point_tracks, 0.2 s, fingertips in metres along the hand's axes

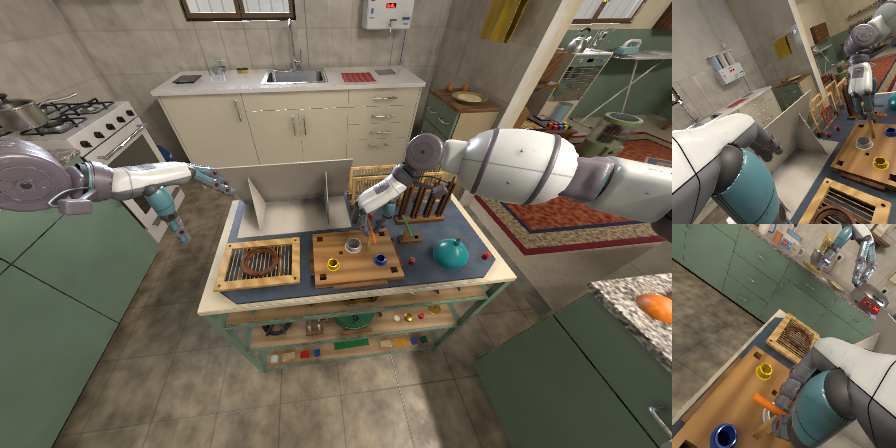R 106 14 665, 1 69 72, -99 12 -10, 8, tips 21 43 153, 29 73 154, 6 72 154. L -297 -27 513, 26 56 78, -46 79 -41, 119, tips 21 14 152, 30 -130 154, 6 -130 154. Base. Head -14 46. Camera 628, 0 -70 -72
0: (375.4, 196.2, 0.578)
1: (375.2, 227.1, 0.666)
2: (366.0, 228.3, 0.663)
3 thumb: (0.021, 0.043, 0.153)
4 index: (0.029, 0.073, 0.154)
5 middle: (0.006, 0.072, 0.154)
10: (159.5, 172.2, 0.419)
11: (182.9, 235.6, 0.485)
12: (225.5, 189.1, 0.542)
13 thumb: (0.021, 0.014, 0.152)
14 index: (0.030, -0.130, 0.154)
15 middle: (0.006, -0.130, 0.154)
base: (0.000, 0.000, 0.000)
head: (-0.238, 0.798)

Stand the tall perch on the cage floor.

0: (375.4, 196.2, 0.578)
1: (375.8, 227.1, 0.666)
2: (365.3, 228.4, 0.663)
3 thumb: (0.021, 0.041, 0.153)
4 index: (0.029, 0.076, 0.154)
5 middle: (0.006, 0.075, 0.154)
